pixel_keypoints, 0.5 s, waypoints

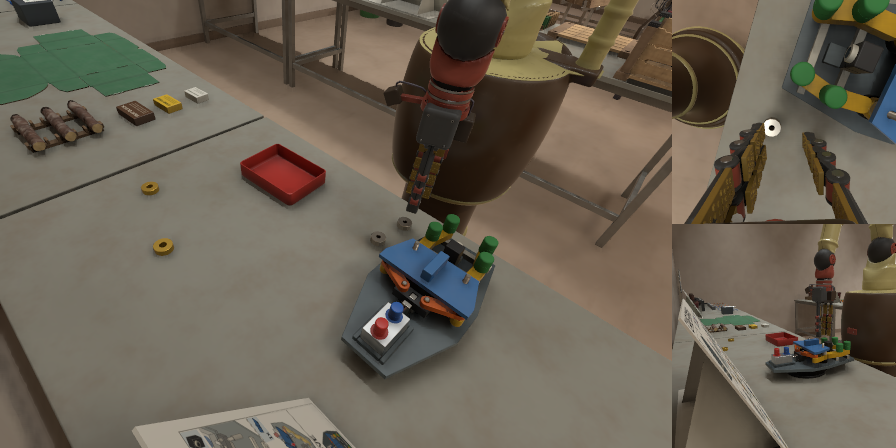R 147 -54 641, -9 72 69, -36 62 -69, 41. Base. Camera 504, 8 -71 -70

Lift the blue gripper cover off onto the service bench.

R619372326588457350601490354
